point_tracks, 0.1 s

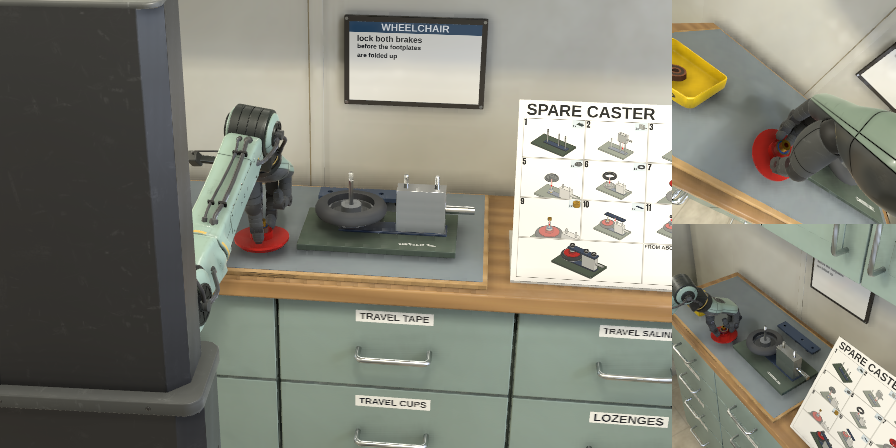R -127 3 1908, 1 89 47, 13 -46 88, 31, tips 20 30 149, 31 80 150, 8 80 150, -13 48 76. Base. Camera 1788, 0 -90 -43
0: (257.3, 160.6, 1.852)
1: (257.4, 231.8, 1.885)
2: (262.9, 218.0, 1.930)
3: (0.020, 0.030, 0.149)
4: (0.031, 0.080, 0.150)
5: (0.008, 0.080, 0.150)
6: (-0.013, 0.048, 0.076)
base: (0.000, 0.000, 0.000)

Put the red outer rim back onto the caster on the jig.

0: (263.1, 135.8, 1.836)
1: (264.0, 206.0, 1.877)
2: (267.8, 196.5, 1.908)
3: (0.020, 0.040, 0.147)
4: (0.030, 0.075, 0.149)
5: (0.008, 0.075, 0.149)
6: (-0.013, 0.048, 0.073)
